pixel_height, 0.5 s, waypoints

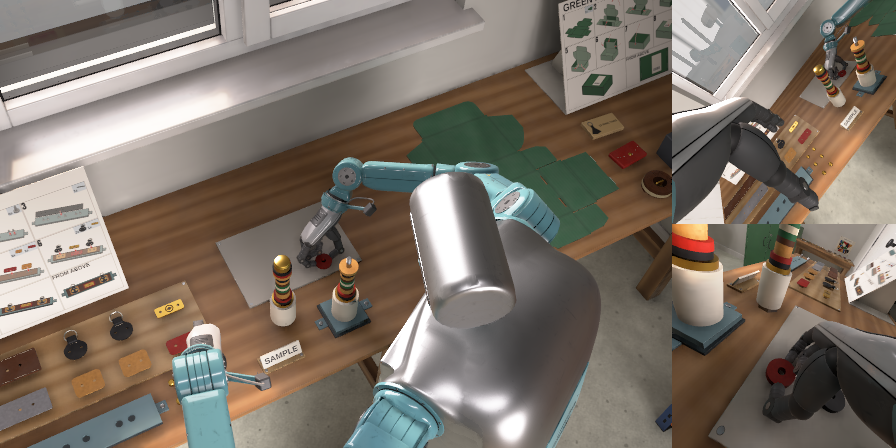R 35 1555 1015, 17 93 -31, -88 0 -47, 21, tips 16 21 106, 17 70 108, 6 44 72. L -150 1204 574, 0 100 0, 22 0 -97, 96, tips 15 12 123, 21 -106 124, 4 -106 125. Base. Camera 1558, 3 81 59, 100 -4 0

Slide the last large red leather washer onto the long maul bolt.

R325252082500499500495t500503499i501497499m500500495 L211368354 B500500500
